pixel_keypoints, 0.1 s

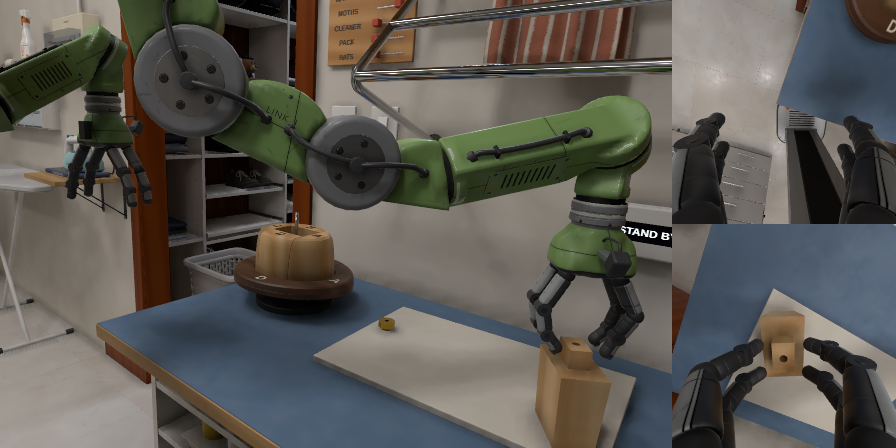R 305 146 606, -5 98 22, -99 -8 13, 43, tips 18 -29 146, 18 30 147, -18 29 147, -18 -29 146. L -423 -54 889, -4 98 21, 92 12 -37, 126, tips 18 74 147, 18 -74 147, -18 -74 147, -18 74 147. Base. Camera 403, 4 -98 -21

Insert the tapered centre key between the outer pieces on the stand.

R752545503760682504715675502t500504500i500495500m500495500r500505500 L270357500304461500246450500 B500500500
